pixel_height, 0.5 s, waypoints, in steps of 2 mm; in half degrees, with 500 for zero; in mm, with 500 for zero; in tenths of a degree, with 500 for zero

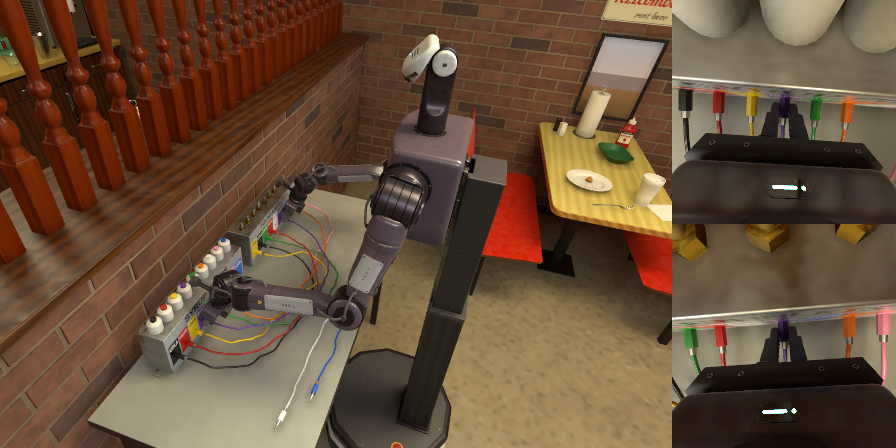R -167 1035 1421, -41 90 14, 31 0 95, 13. L -349 1035 868, -41 90 13, 31 1 95, 13. Base. Camera 1878, 3 60 80, 100 -5 0

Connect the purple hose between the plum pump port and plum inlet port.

R279215424501501505487 L202316425502500504487 B500500500
